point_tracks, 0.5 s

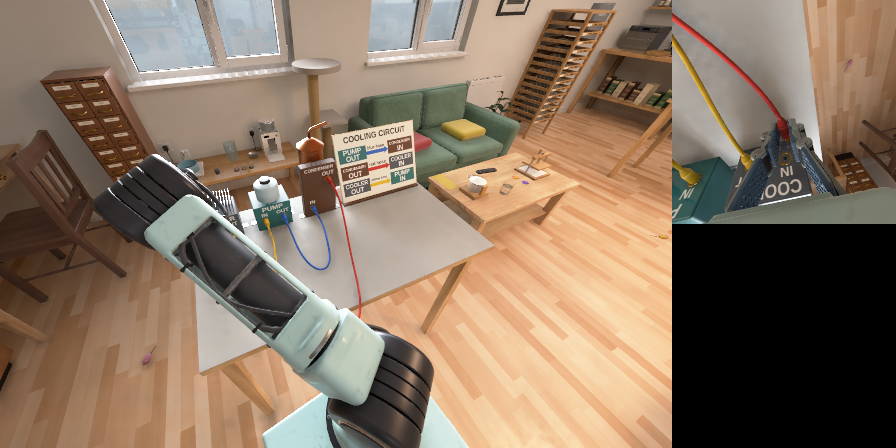R -434 85 843, -12 51 85, -91 28 -30, 16. Base. Camera 704, 0 -73 -69
0: (194.5, 231.1, 0.740)
1: (213.1, 246.4, 0.848)
2: (201.6, 249.8, 0.837)
base: (0.000, 0.000, 0.000)

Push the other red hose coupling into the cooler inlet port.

0: (199.4, 223.3, 0.761)
1: (214.6, 240.1, 0.866)
2: (208.5, 241.8, 0.860)
